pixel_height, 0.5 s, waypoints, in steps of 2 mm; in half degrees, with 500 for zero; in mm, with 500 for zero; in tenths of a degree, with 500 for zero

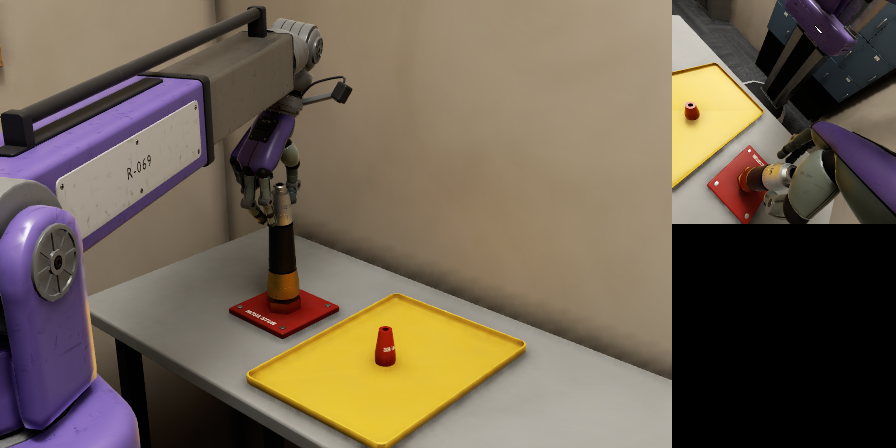R -89 508 1280, 13 97 19, -57 23 -79, 44, tips 15 18 122, 24 77 123, 6 77 123, -8 31 78, -18 32 70. Base. Camera 1483, 0 39 92, 100 1 0

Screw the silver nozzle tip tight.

R278206487500501500488t500505500i500490500m500493500r499500500l500500501 B500500500
